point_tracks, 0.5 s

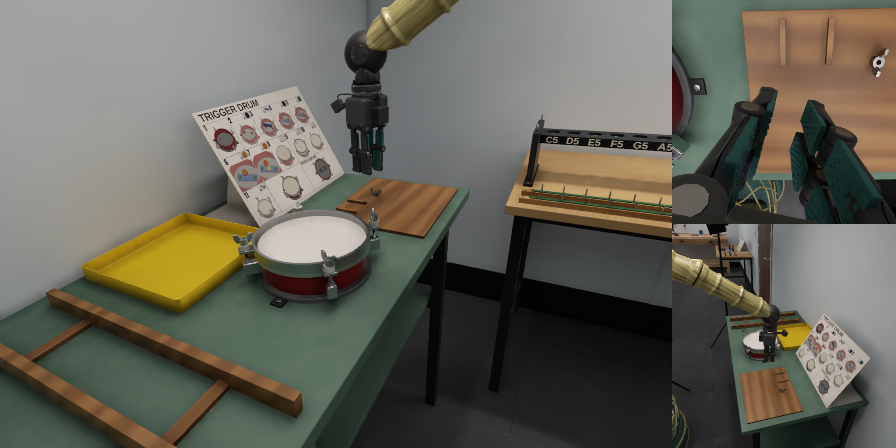R 72 -138 924, 5 90 43, 72 -33 61, 24. Base. Camera 417, -6 -90 -44
0: (365.7, 108.2, 0.872)
1: (360.0, 164.7, 0.910)
2: (373.2, 160.0, 0.937)
base: (0.000, 0.000, 0.000)

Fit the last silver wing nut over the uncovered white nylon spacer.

0: (374.4, 107.5, 0.977)
1: (369.5, 158.2, 1.015)
2: (379.7, 153.8, 1.045)
